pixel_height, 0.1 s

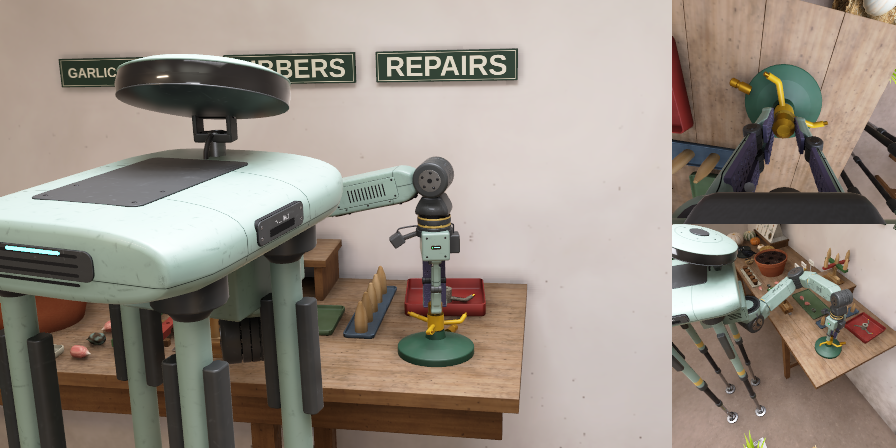R 168 615 1681, 0 100 -1, -3 -1 -100, 26. Base. Camera 720, -1 26 97, 100 4 0

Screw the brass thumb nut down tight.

R434301104500498500474 B500500500
